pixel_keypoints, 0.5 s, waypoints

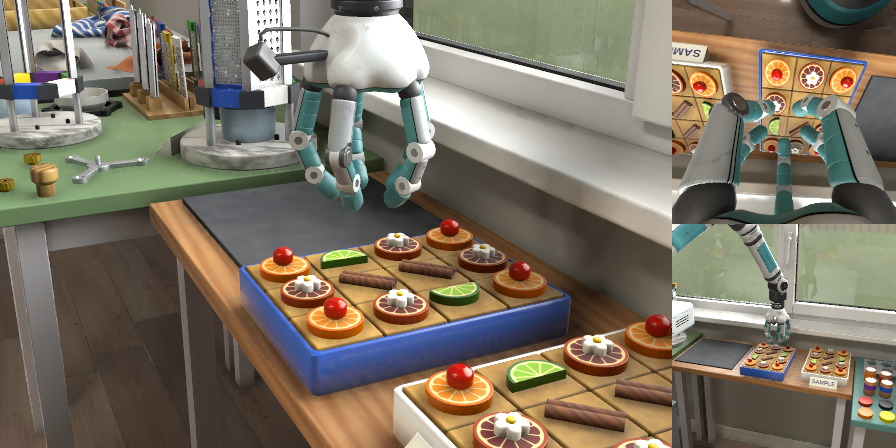R 27 -36 748, 1 94 35, 41 -32 85, 44, tips 0 -31 147, 28 -9 147, 18 24 147, -17 24 147, -29 -9 147. Base. Camera 400, -1 -94 -35

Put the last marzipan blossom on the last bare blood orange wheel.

R486182494466408482506373506t500490500i510496500m506509500r494509500l491498500 B500500500
